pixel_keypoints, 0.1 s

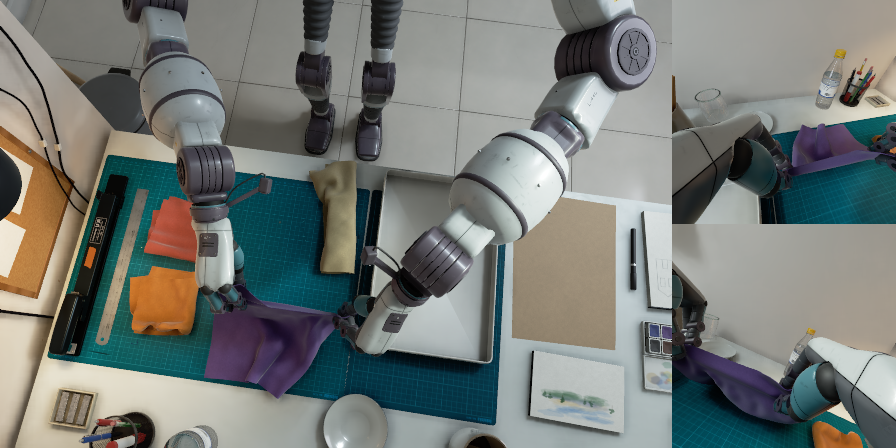R -185 141 933, 15 66 73, -13 75 -65, 0, tips 23 48 154, 30 65 156, 6 60 154. L 16 175 926, -48 3 88, 10 -99 9, 0, tips 21 -49 154, 30 -64 155, 6 -62 155. Base. Camera 1038, 1 -29 -96

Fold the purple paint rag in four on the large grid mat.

R381552500403604500400617500t499516495i499487495m500498499 L544653500509630500508646500t502483495i499514495m500506498 B500500500
